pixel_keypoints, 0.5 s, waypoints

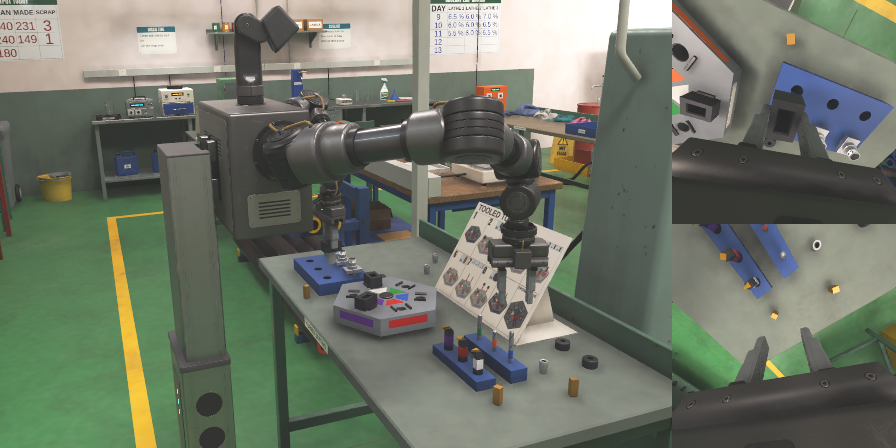R 368 150 1343, 3 96 27, 100 -2 -3, 44. L -15 57 1984, 3 96 27, -46 -23 86, 35. Base. Camera 751, -2 -96 -27

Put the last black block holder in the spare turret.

R681525499662609499694608499 L518473442512532437525536449 B500500500
